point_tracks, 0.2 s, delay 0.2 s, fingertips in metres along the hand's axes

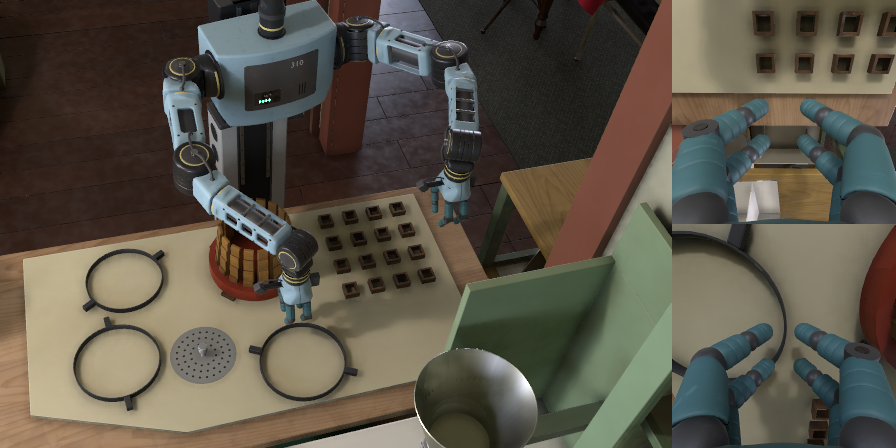R -95 198 1813, -7 65 75, -28 -74 61, 18, tips 19 -17 131, 19 17 131, -19 17 131, -19 -17 131. L 258 -24 1874, -7 65 76, -27 -74 61, 26, tips 19 21 131, 19 -21 131, -19 -21 131, -19 21 131. Base. Camera 2455, 7 -65 -76
0: (294.6, 278.6, 1.723)
1: (294.9, 317.1, 1.802)
2: (290.8, 303.7, 1.825)
3 thumb: (0.019, -0.017, 0.131)
4 index: (0.019, 0.017, 0.131)
5 middle: (-0.019, 0.017, 0.131)
6 ring: (-0.019, -0.017, 0.131)
10: (454.6, 177.1, 1.784)
11: (441.7, 205.6, 1.888)
12: (448.7, 220.0, 1.860)
13 thumb: (0.019, 0.021, 0.131)
14 index: (0.019, -0.021, 0.131)
15 middle: (-0.019, -0.021, 0.131)
16 ring: (-0.019, 0.021, 0.131)
base: (0.000, 0.000, 0.000)

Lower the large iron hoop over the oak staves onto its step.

0: (285.5, 282.1, 1.715)
1: (288.0, 320.1, 1.795)
2: (280.4, 307.5, 1.816)
10: (454.7, 177.2, 1.783)
11: (441.7, 205.5, 1.888)
12: (448.9, 220.0, 1.860)
